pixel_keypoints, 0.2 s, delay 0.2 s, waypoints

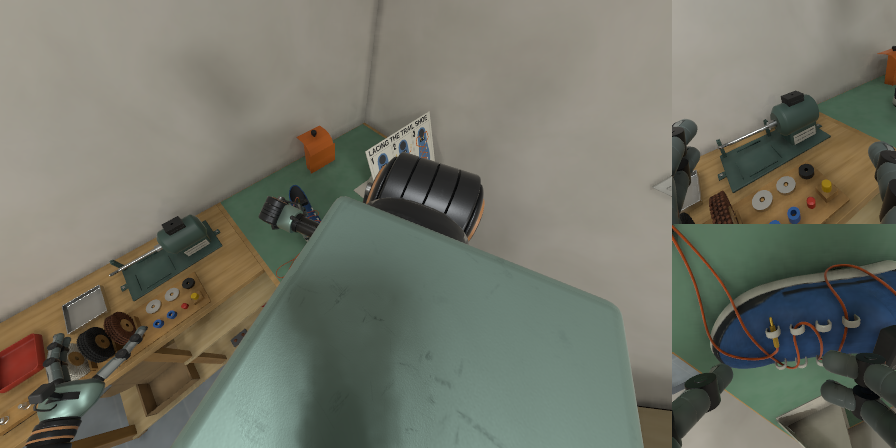R -111 -1 865, 28 15 95, -38 -89 25, 66, tips 0 -49 146, 12 35 137, -12 34 136. L -538 260 514, -20 -71 68, 97 -2 26, 126, tips 0 75 145, 12 -74 147, -12 -74 147. Base. Head -62 57. Camera 1649, 0 -54 -84

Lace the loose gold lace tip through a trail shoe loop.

R454492509473506511465492504t500517484i500482493m500483494 L235764500 B500500500 E501500
